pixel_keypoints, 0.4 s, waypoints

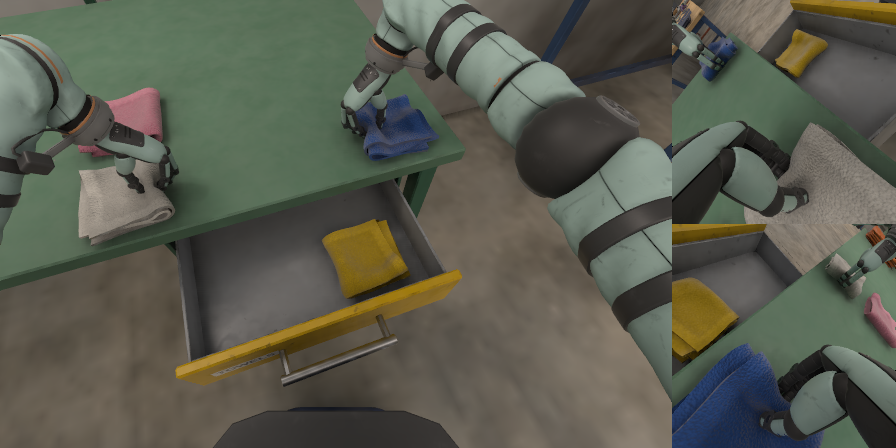R 58 -171 585, 24 44 87, -93 37 7, 16, tips 13 22 105, 18 49 106, 3 51 106. L -289 -60 517, -24 57 78, -90 16 -40, 15, tips 12 -21 105, 18 -47 106, 4 -50 106. Base. Head 0 45. Camera 1254, 0 -52 -86

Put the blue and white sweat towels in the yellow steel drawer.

R520274502537353503527360501t500504499i500490498m500492499 L298352501310444506323442495t500496499i500509498m500510500 B500500500 E500501
